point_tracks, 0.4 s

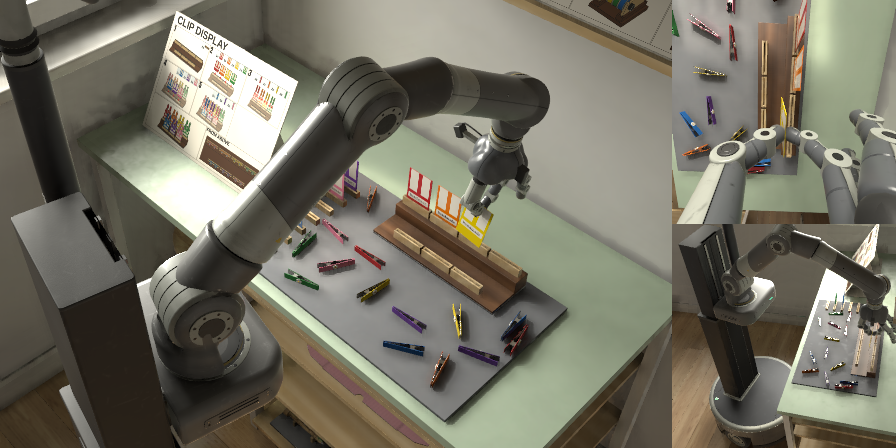R 285 -38 1727, -11 64 76, 72 -48 50, 0, tips 0 -10 176, 30 94 176, 0 10 178, -30 94 176. Base. Camera 1361, 0 -72 -69
0: (495.2, 161.5, 1.636)
1: (476.8, 206.1, 1.722)
2: (483.2, 201.3, 1.732)
3: (0.000, -0.010, 0.176)
4: (0.030, 0.094, 0.176)
5: (0.000, 0.010, 0.178)
6: (-0.030, 0.094, 0.176)
base: (0.000, 0.000, 0.000)

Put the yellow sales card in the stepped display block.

0: (500.7, 159.9, 1.652)
1: (482.2, 204.1, 1.739)
2: (488.6, 199.3, 1.749)
3: (0.000, -0.003, 0.173)
4: (0.030, 0.095, 0.176)
5: (0.000, -0.001, 0.173)
6: (-0.030, 0.095, 0.176)
